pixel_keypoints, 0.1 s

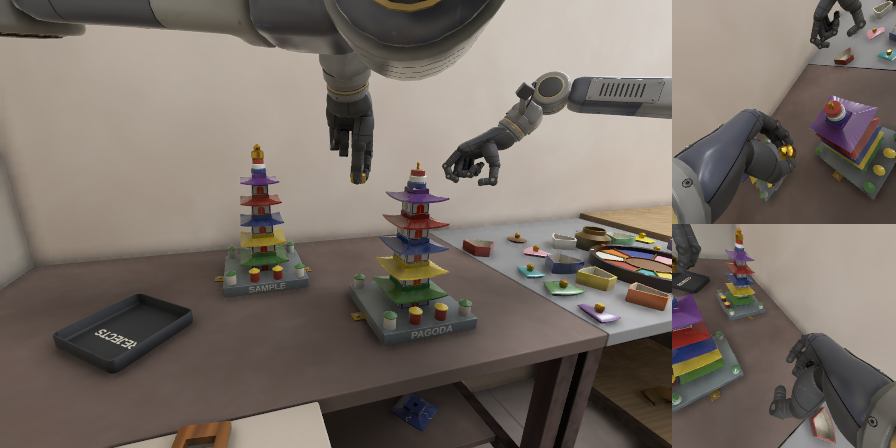R 288 -83 704, -22 98 2, -78 -19 59, 24, tips 16 20 106, 17 74 107, 6 44 74, -10 41 66, -22 39 59. L 38 -85 542, -2 96 30, -17 29 -94, 17, tips 15 -29 124, 24 -61 125, 5 -61 125, -10 -42 56, -22 -42 51. Camera 334, 1 -96 -29

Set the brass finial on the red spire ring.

R642363500642444497618441503t500499500i500500500m500500500r500500499l500500500 L554284484549401499551400473t502480493i498510496m500511495r499500501l500500500
